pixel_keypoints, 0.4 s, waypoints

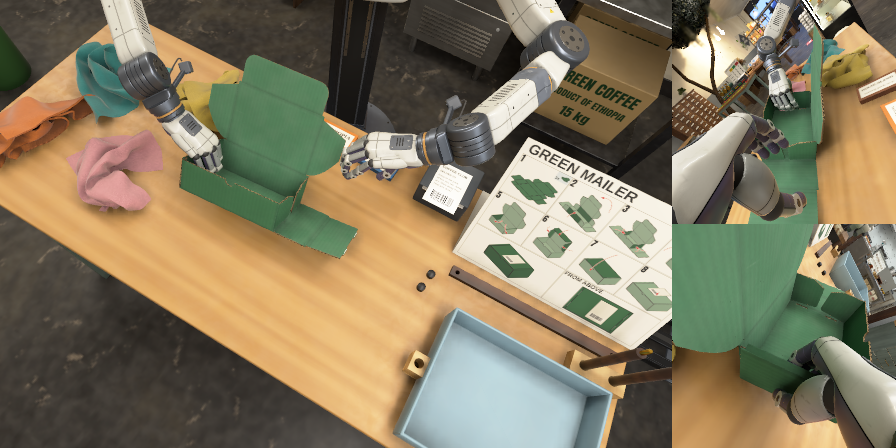R -300 -134 963, -19 58 79, 91 41 -9, 4, tips 16 44 122, 22 62 125, 4 63 124, -12 62 119, -27 65 109. L 59 -112 860, -40 40 82, 90 34 27, 58, tips 15 -10 124, 21 -83 126, 4 -84 125, -13 -84 122, -27 -82 111. Base. Camera 884, 7 -43 -90

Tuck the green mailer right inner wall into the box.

R349351506357399518363402520t501521490i498481493m500495498r500498499l500500500 L552361540539424533504398529t500500500i501500500m500500499r500500500l499496498 B500500500
